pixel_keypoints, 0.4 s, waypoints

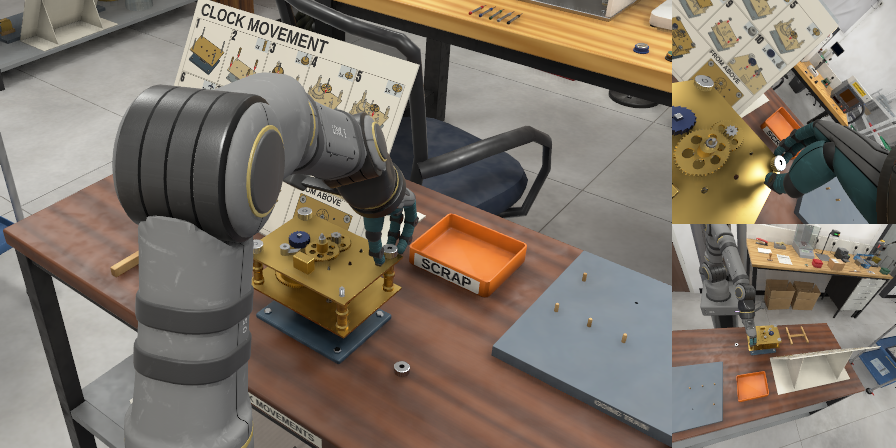R 63 31 976, -1 83 56, 59 -45 67, 22, tips 13 22 104, 20 57 105, 6 56 105. Base. Camera 702, -1 -82 -57

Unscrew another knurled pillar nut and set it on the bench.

R555405499537534515568532487t500500500m500500499 B500500500
